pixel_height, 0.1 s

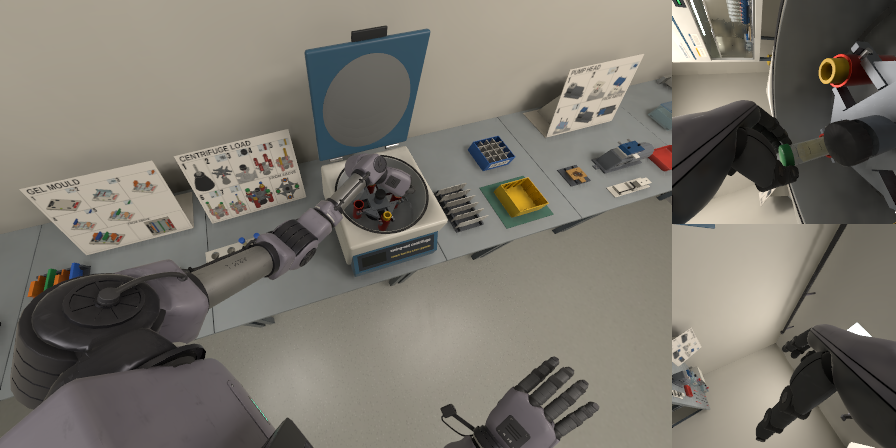R 394 537 -80, 90 24 35, 0 -83 56, 96, tips 15 -12 123, 26 105 124, 5 106 125, -16 106 122, -40 102 103. L 239 710 500, 50 63 59, -73 -5 68, 27, tips 15 -24 124, 22 -66 126, 5 -67 125, -12 -43 55, -28 -40 51. Base. Camera 930, 0 90 43, 100 0 0

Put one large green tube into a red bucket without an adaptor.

R544384393i500500500r500500500 L400187198500500500485t502484497i499510497m500506498r500500500l500500500 B500500500
